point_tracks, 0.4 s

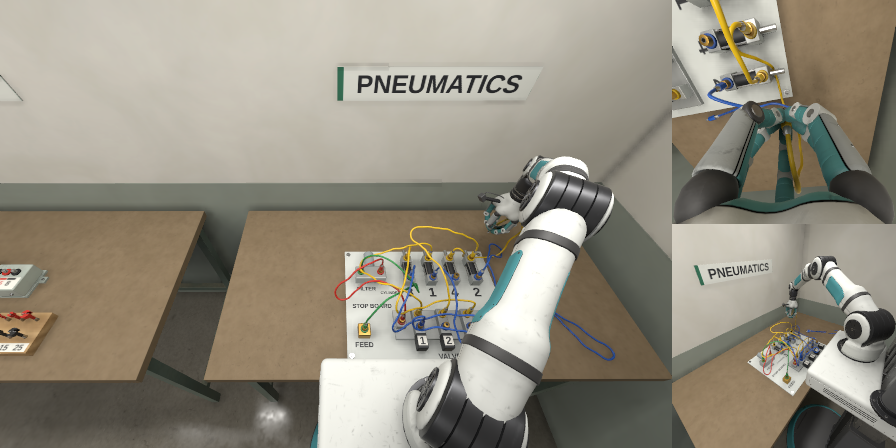R 546 13 974, -12 64 76, 90 -25 35, 12, tips 0 -8 144, 9 -2 145, 10 12 145, -9 16 146, -10 -3 146. Base. Camera 933, 0 -64 -77
0: (512.1, 202.7, 0.883)
1: (488.3, 227.8, 0.968)
2: (494.7, 225.5, 0.979)
3: (0.000, -0.008, 0.144)
4: (0.009, -0.002, 0.145)
5: (0.010, 0.012, 0.145)
6: (-0.009, 0.016, 0.146)
7: (-0.010, -0.003, 0.146)
base: (0.000, 0.000, 0.000)

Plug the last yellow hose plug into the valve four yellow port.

0: (543.0, 214.9, 0.831)
1: (516.1, 239.2, 0.920)
2: (517.6, 235.5, 0.931)
3: (0.000, 0.000, 0.139)
4: (-0.008, 0.002, 0.134)
5: (-0.001, -0.002, 0.135)
6: (0.000, 0.000, 0.135)
7: (0.008, 0.003, 0.134)
